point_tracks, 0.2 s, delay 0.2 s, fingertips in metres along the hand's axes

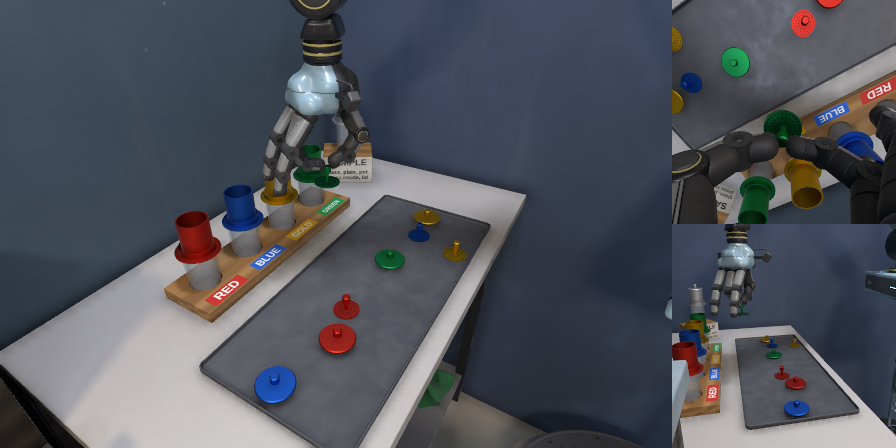R -18 -101 734, 1 84 55, -90 24 -35, 6, tips 0 -17 159, 30 95 176, 0 12 160, -30 94 176. Camera 530, -2 -83 -55
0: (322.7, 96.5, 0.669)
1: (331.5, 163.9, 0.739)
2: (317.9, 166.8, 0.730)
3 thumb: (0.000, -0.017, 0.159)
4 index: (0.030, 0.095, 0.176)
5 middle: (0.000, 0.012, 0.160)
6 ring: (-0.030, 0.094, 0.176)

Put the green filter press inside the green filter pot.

0: (311.9, 79.7, 0.754)
1: (319.3, 141.9, 0.823)
2: (309.4, 143.2, 0.818)
3 thumb: (0.000, -0.011, 0.155)
5 middle: (0.000, 0.002, 0.155)
